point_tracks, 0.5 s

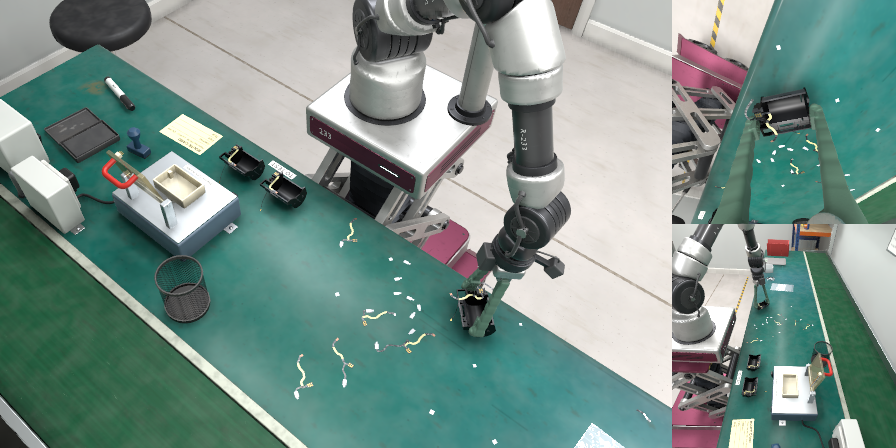R 245 147 1095, -18 61 77, 2 79 -62, 76. Camera 982, 2 -63 -78
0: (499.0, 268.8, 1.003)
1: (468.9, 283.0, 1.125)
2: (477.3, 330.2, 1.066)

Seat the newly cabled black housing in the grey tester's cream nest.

0: (487.9, 245.1, 0.966)
1: (455.0, 265.9, 1.084)
2: (468.5, 309.9, 1.029)
